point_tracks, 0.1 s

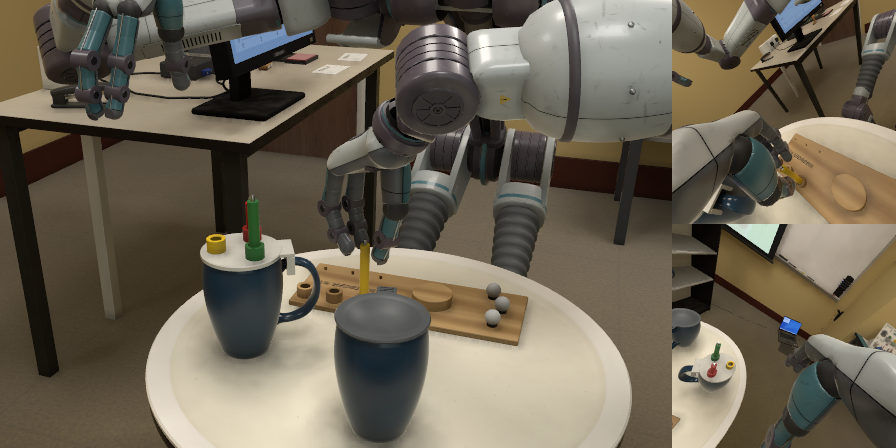R -220 -156 853, -1 92 40, -38 36 -85, 119, tips 21 -13 152, 30 130 154, 6 130 155. L 38 23 903, 0 92 39, 66 29 -69, 24, tips 21 -36 153, 34 -81 155, 9 -81 154. Camera 474, 1 -92 -40
0: (134.8, -20.5, 0.806)
1: (178.8, 76.4, 0.912)
2: (106.8, 101.6, 0.794)
3: (0.021, -0.013, 0.152)
4: (0.030, 0.130, 0.154)
5: (0.006, 0.130, 0.155)
10: (367.4, 147.6, 0.856)
11: (378.6, 247.3, 0.887)
12: (353.5, 236.2, 0.918)
13: (0.021, -0.036, 0.153)
14: (0.034, -0.081, 0.155)
15: (0.009, -0.081, 0.154)

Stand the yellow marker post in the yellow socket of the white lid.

0: (135.1, -21.0, 0.805)
1: (179.1, 76.1, 0.912)
2: (107.1, 101.1, 0.794)
10: (367.3, 157.5, 0.861)
11: (378.4, 256.5, 0.892)
12: (353.2, 244.9, 0.923)
14: (0.034, -0.080, 0.155)
